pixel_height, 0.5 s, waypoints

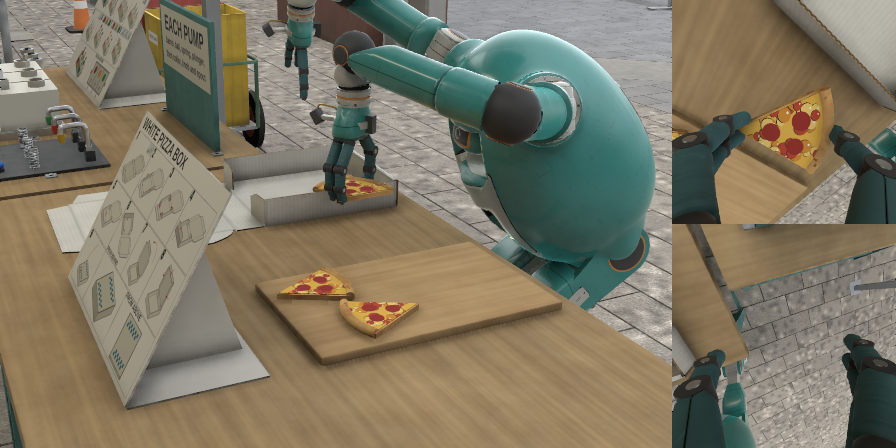R -87 476 2094, -7 96 27, -20 -28 94, 126, tips 0 -75 145, 12 73 147, -12 74 147. L 28 546 1548, -1 100 0, 53 1 85, 88, tips 0 57 145, 12 -44 147, -12 -52 146. Base. Camera 647, 0 37 93, 100 0 0

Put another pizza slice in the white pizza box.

R297075172500500500499i500500500m500499500 L308168101501456500483t500488500i500509499m500510500 B500500500
